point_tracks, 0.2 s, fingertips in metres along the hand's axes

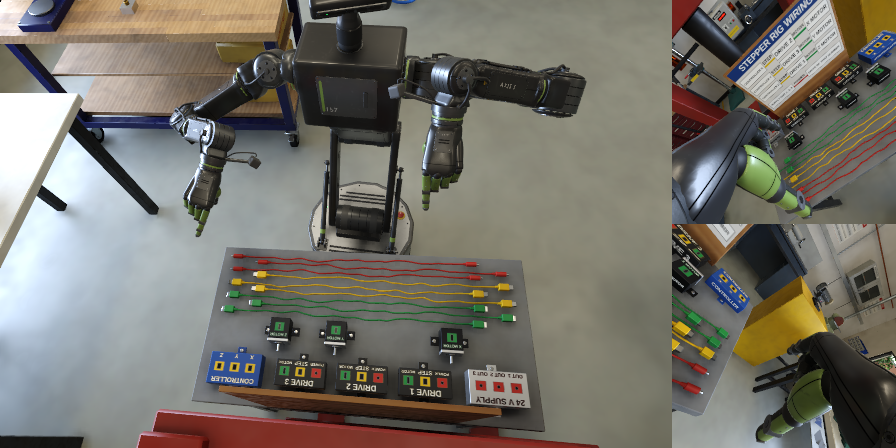R -349 -20 1092, -27 59 76, -18 74 -65, 72, tips 15 -12 123, 15 106 124, 6 43 75, -10 40 66, -21 39 59. L 198 -89 867, 7 46 88, 17 -88 45, 72, tips 15 12 123, 15 -106 124, 6 -44 74, -10 -40 67, -21 -39 60. Base. Camera 1137, -8 -47 -88
0: (207.2, 186.3, 1.001)
1: (212.2, 203.7, 1.122)
2: (199.1, 228.5, 1.063)
3 thumb: (0.015, -0.012, 0.123)
4 index: (0.015, 0.106, 0.124)
5 middle: (0.006, 0.043, 0.075)
6 ring: (-0.010, 0.040, 0.066)
7 little: (-0.021, 0.039, 0.059)
10: (435.3, 145.8, 0.761)
11: (428.7, 163.8, 0.888)
12: (425.7, 199.5, 0.847)
13 thumb: (0.015, 0.012, 0.123)
14 index: (0.015, -0.106, 0.124)
15 middle: (0.006, -0.044, 0.074)
16 ring: (-0.010, -0.040, 0.067)
17 little: (-0.021, -0.039, 0.060)
base: (0.000, 0.000, 0.000)

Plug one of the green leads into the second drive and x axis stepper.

0: (207.0, 186.6, 1.001)
1: (212.1, 203.9, 1.122)
2: (198.9, 228.9, 1.062)
7 little: (-0.021, 0.039, 0.060)
10: (435.2, 146.3, 0.761)
11: (428.6, 164.3, 0.888)
12: (425.6, 199.9, 0.847)
15 middle: (0.006, -0.043, 0.075)
base: (0.049, 0.005, 0.031)
